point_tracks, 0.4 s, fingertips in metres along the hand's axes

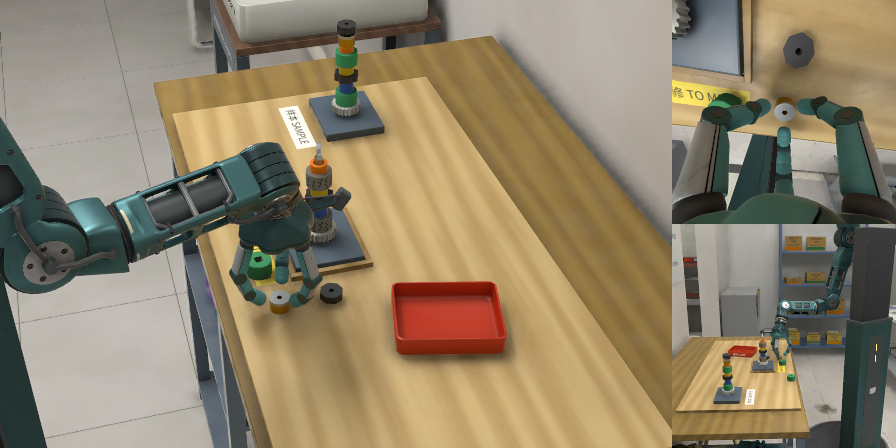R -75 85 1374, 0 79 62, -9 62 -78, 37, tips 0 -27 152, 23 13 152, -23 13 153. Base. Camera 962, 0 -79 -62
0: (274.9, 215.7, 1.300)
1: (280.7, 273.4, 1.397)
2: (275.1, 302.1, 1.352)
3 thumb: (0.000, -0.027, 0.152)
4 index: (0.023, 0.013, 0.152)
5 middle: (-0.023, 0.013, 0.153)
base: (0.000, 0.000, 0.000)

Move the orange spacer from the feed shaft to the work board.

0: (274.3, 155.8, 1.251)
1: (280.2, 220.1, 1.348)
2: (274.4, 248.0, 1.303)
4 index: (0.023, 0.014, 0.152)
5 middle: (-0.023, 0.014, 0.153)
